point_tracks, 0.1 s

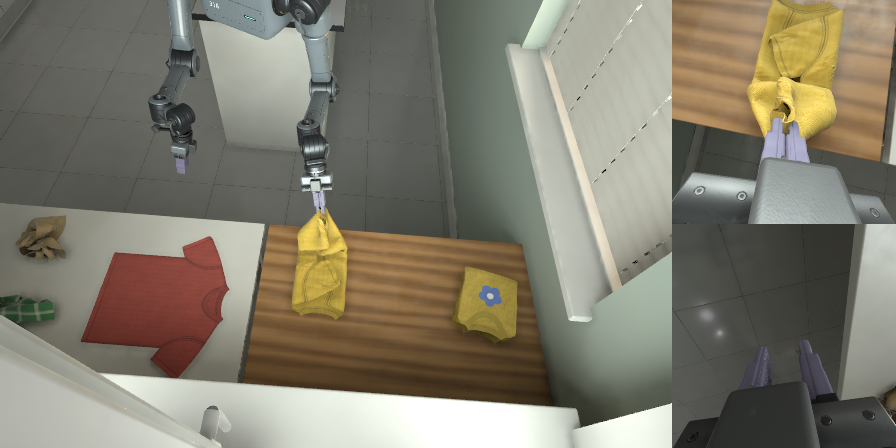R -537 -203 1534, -22 65 72, -3 74 -68, 34. L -49 -47 1408, 10 90 42, -99 5 13, 5. Base. Camera 2093, 5 -53 -84
0: (180.8, 138.0, 1.447)
1: (184.1, 160.3, 1.552)
2: (180.0, 170.2, 1.516)
10: (315.4, 173.0, 1.357)
11: (316.0, 208.5, 1.409)
12: (323.6, 208.1, 1.406)
base: (0.000, 0.000, 0.000)

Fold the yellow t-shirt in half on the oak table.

0: (180.9, 137.9, 1.447)
1: (184.1, 160.2, 1.552)
2: (180.1, 170.1, 1.516)
10: (315.3, 170.2, 1.376)
11: (316.9, 206.0, 1.424)
12: (325.0, 205.2, 1.421)
